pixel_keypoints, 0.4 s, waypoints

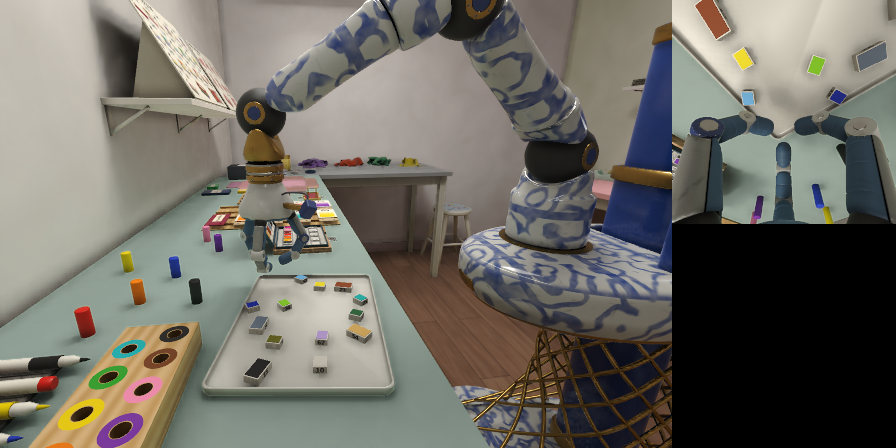R -113 73 560, 0 96 29, -91 12 -39, 26, tips 0 -21 132, 19 10 133, -19 10 133. Base. Camera 277, 0 -96 -29

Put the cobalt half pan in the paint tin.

R414498379434602389408612383t500501500i499500500m501500500 B500500500
